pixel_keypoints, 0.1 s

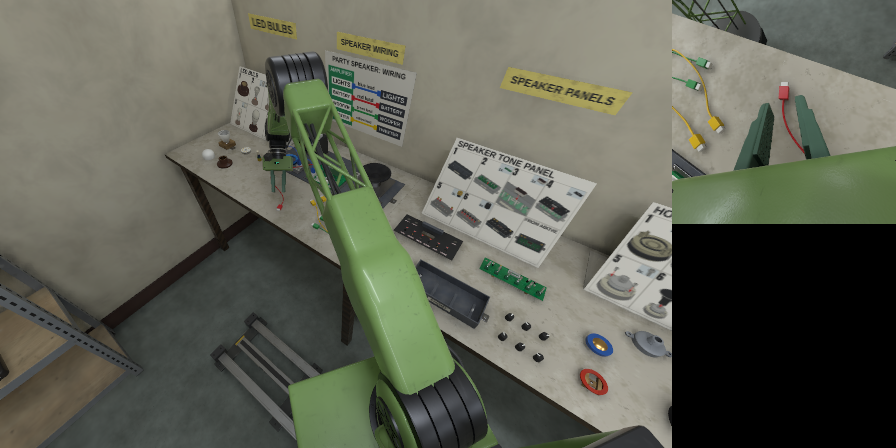R -227 -124 1106, 0 100 8, -100 0 0, 29. Base. Camera 785, 0 -68 -74

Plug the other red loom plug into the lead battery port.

R443410503448457498436456499 B500500500
